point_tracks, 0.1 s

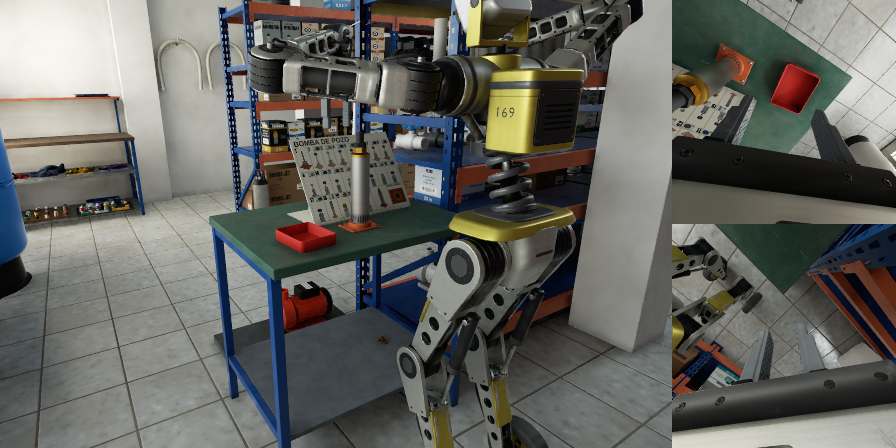R 489 -337 1350, -10 95 30, 2 -30 95, 28. L 3 -268 1149, 2 95 30, -66 24 -71, 68. Base. Camera 426, -2 -95 -30
0: (500.4, 73.8, 1.314)
1: (494.9, 114.9, 1.327)
2: (489.8, 114.0, 1.373)
10: (335.3, 73.7, 1.112)
11: (324.7, 122.9, 1.117)
12: (346.8, 120.5, 1.180)
base: (0.000, 0.000, 0.000)

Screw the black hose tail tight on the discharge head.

done
